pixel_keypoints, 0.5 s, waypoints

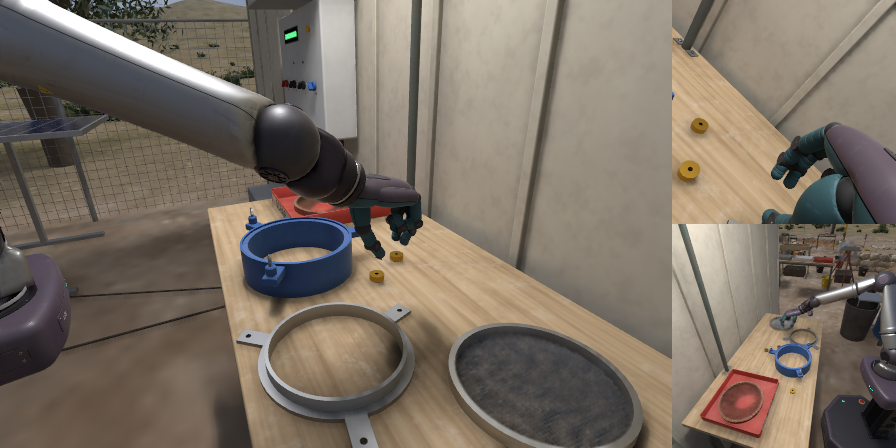R 78 27 550, 26 82 51, 77 -50 40, 26, tips 15 26 125, 24 68 125, 7 67 125, -10 41 66, -22 40 59. Base. Camera 1162, -4 -92 -39

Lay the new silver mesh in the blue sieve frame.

R605488179599646205637616201t500499500i499500500m499500500r500500499l501500500 B500500500
